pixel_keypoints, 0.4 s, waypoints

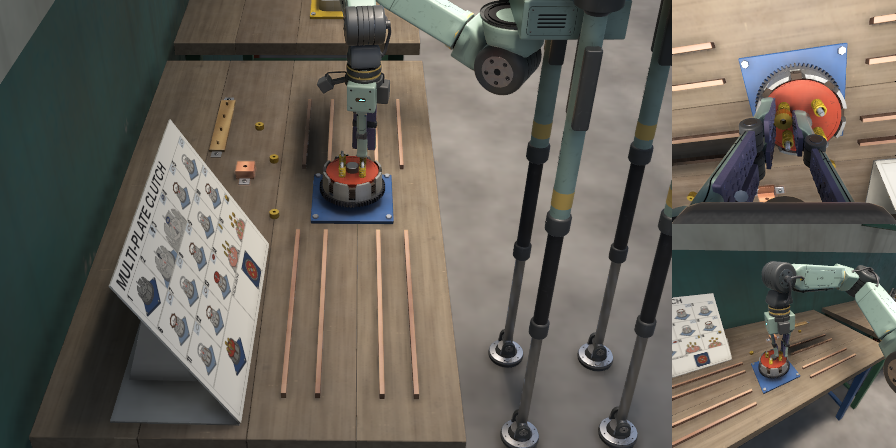R 52 -152 1753, 1 80 60, -16 60 -79, 17. Base. Camera 1052, -1 -80 -60

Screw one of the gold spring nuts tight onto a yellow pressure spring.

R527297500532377495520383505 B500500500
